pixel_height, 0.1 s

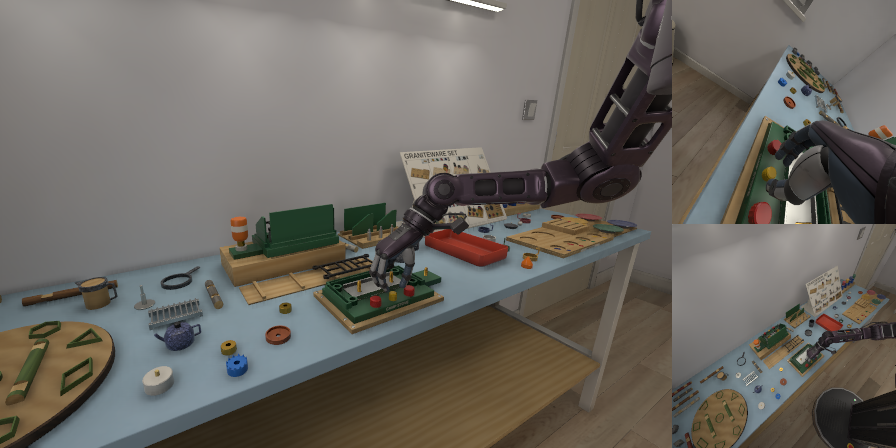R 111 299 576, 1 100 0, -97 0 -25, 25, tips 13 21 104, 20 58 105, 5 58 105, -9 34 56, -18 33 50. Base. Camera 355, 0 29 96, 100 1 0

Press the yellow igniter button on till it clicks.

R393289043500500500499t499500500i500500500m500500500r500500500l499500500 B500500500
